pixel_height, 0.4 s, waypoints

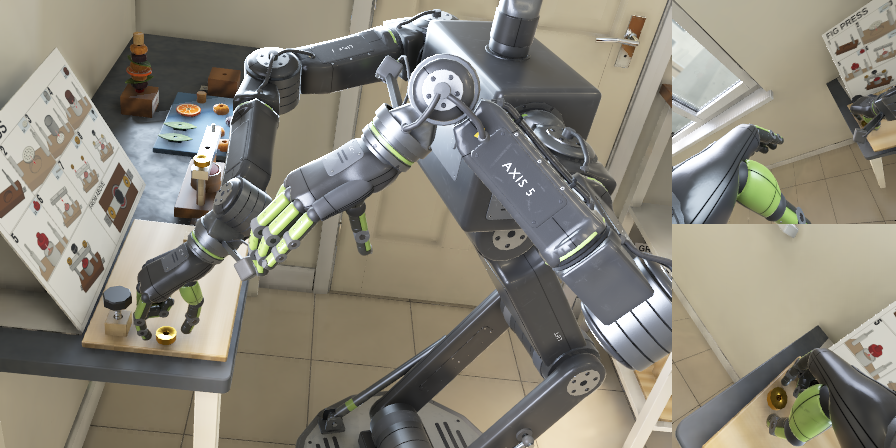R -151 773 826, -2 100 1, -93 -1 -36, 26, tips 15 18 124, 15 75 125, 7 43 74, -10 40 66, -21 39 59. L 36 481 660, 0 100 1, 97 0 26, 96, tips 15 12 123, 21 -106 124, 4 -106 125, -13 -107 122, -28 -104 102. Base. Camera 806, 7 56 83, 99 -13 0

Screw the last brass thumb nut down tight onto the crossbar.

R165331027500500500501t500500500i500500500m500500499r500500500l501500500 L312248325 B500500500
